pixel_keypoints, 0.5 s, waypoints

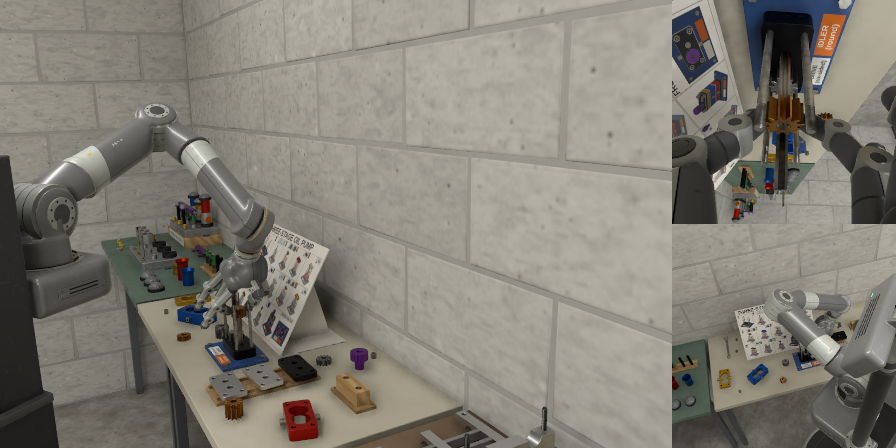R -246 208 1508, -21 76 61, -88 12 -45, 29, tips 0 -28 175, 30 94 176, 0 25 178, -30 94 176. Base. Camera 645, -3 -98 -21

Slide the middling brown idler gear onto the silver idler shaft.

R409601508410647505397652509t500522492i500500500m500466486r500500500 B500500500
